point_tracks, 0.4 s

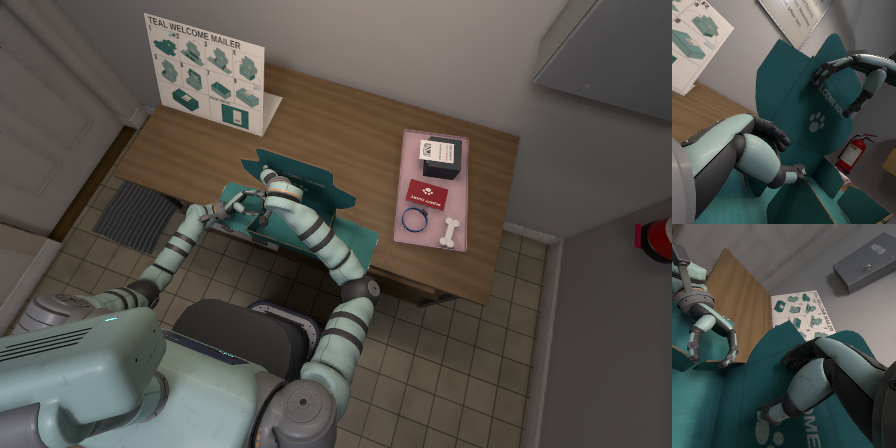R -171 -109 887, 7 9 99, -58 -81 12, 63, tips 13 1 105, 18 77 106, 3 77 105. L -240 -54 991, 93 35 -7, -35 93 -12, 31, tips 17 -20 104, 18 -64 105, 7 -63 105. Base. Camera 1797, 1 -32 -95
0: (262.2, 174.3, 0.768)
1: (283.3, 196.4, 0.882)
2: (267.0, 173.3, 0.892)
3: (0.013, 0.001, 0.105)
4: (0.018, 0.077, 0.106)
5: (0.003, 0.077, 0.105)
10: (225.5, 193.3, 1.000)
11: (256.7, 213.5, 0.988)
12: (262.8, 198.8, 0.994)
13: (0.017, -0.020, 0.104)
14: (0.018, -0.064, 0.105)
15: (0.007, -0.063, 0.105)
base: (0.000, 0.000, 0.000)

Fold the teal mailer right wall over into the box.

0: (269.5, 158.6, 0.798)
1: (289.1, 174.8, 0.915)
2: (276.2, 156.9, 0.918)
3: (0.013, 0.014, 0.105)
4: (0.018, 0.069, 0.106)
5: (0.004, 0.072, 0.105)
10: (226.0, 193.7, 1.008)
11: (256.4, 214.7, 0.996)
12: (263.4, 198.2, 1.003)
13: (0.013, -0.015, 0.104)
15: (0.003, -0.065, 0.105)
